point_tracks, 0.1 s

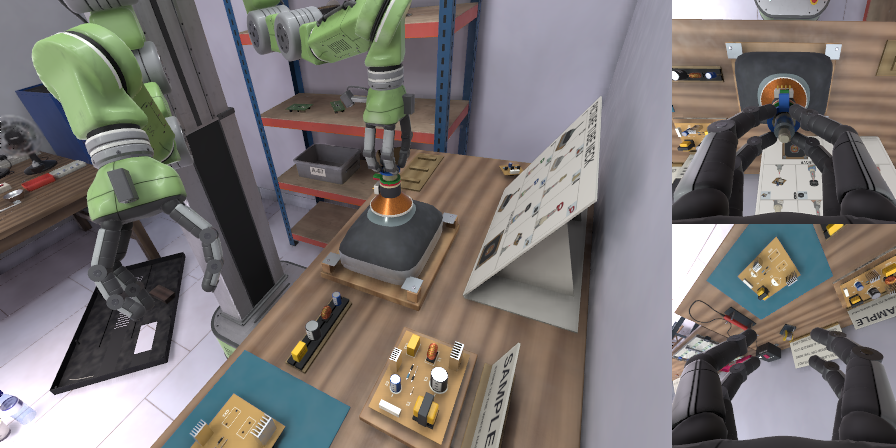R -182 75 394, 32 94 9, 91 -33 24, 60, tips 18 -38 147, 18 38 147, -18 38 147, -18 -38 147. L 105 -119 682, 13 79 60, 53 -57 64, 13, tips 19 13 147, 18 -16 147, -18 -16 146, -18 16 147. Base. Camera 557, -13 -80 -59
0: (135.3, 187.9, 0.383)
1: (137.4, 302.4, 0.384)
2: (209.5, 276.0, 0.403)
3: (0.018, -0.038, 0.147)
4: (0.018, 0.038, 0.147)
5: (-0.018, 0.038, 0.147)
6: (-0.018, -0.038, 0.147)
10: (385.9, 100.9, 0.610)
11: (392.1, 158.4, 0.693)
12: (384.9, 166.1, 0.671)
13: (0.019, 0.013, 0.147)
14: (0.018, -0.016, 0.147)
15: (-0.018, -0.016, 0.146)
16: (-0.018, 0.016, 0.147)
base: (0.000, 0.000, 0.000)

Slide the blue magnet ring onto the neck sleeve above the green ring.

0: (135.5, 188.0, 0.383)
1: (137.8, 302.5, 0.384)
2: (209.5, 276.2, 0.403)
4: (0.018, 0.037, 0.147)
10: (386.2, 106.9, 0.617)
11: (390.9, 164.6, 0.695)
12: (386.6, 169.3, 0.683)
13: (0.018, 0.006, 0.144)
14: (0.018, -0.005, 0.143)
15: (-0.018, -0.006, 0.142)
16: (-0.018, 0.004, 0.142)
